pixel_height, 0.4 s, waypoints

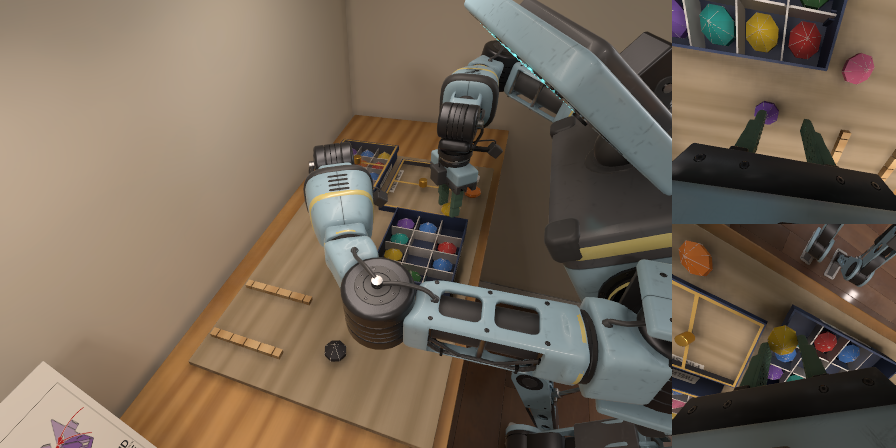R 205 602 744, 0 100 0, 32 0 -95, 38. L -38 619 655, 1 100 0, -45 0 -90, 49. Base. Camera 693, -6 65 76, 100 9 0

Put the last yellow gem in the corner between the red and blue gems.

R450214087500490501498 L340235070501500501500 B500500500
